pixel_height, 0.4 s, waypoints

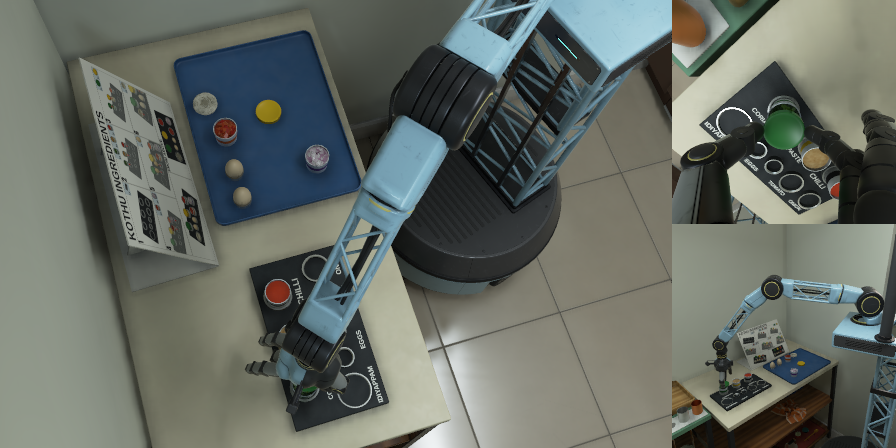R 32 1604 296, -2 100 -3, -92 -1 39, 54, tips 0 -39 176, 30 107 170, 0 38 178, -30 106 170. Camera 1702, 5 93 36, 100 -6 0

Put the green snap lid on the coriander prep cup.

R304382078500500500485t500504500i500500500m500494499r500501500
